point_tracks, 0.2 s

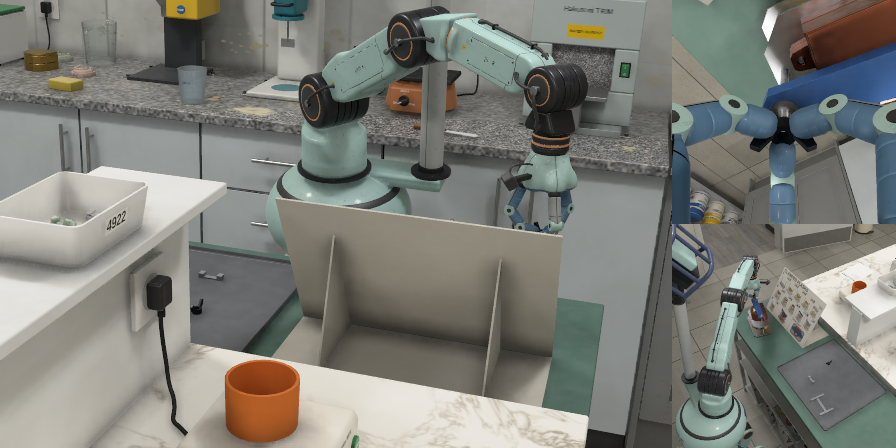R 338 23 1624, -2 94 35, -13 -35 93, 12, tips 0 -14 130, 12 6 130, -13 7 131. Base. Camera 741, 3 -94 -35
0: (547.1, 167.2, 1.582)
1: (543.6, 240.4, 1.609)
2: (537.4, 233.4, 1.639)
3: (0.000, -0.014, 0.130)
4: (0.012, 0.006, 0.130)
5: (-0.013, 0.007, 0.131)
base: (0.000, 0.000, 0.000)

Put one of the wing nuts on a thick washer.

0: (546.3, 168.4, 1.582)
1: (541.7, 240.2, 1.615)
2: (537.7, 235.8, 1.633)
3: (0.000, -0.009, 0.127)
4: (0.003, 0.003, 0.125)
5: (-0.003, 0.000, 0.123)
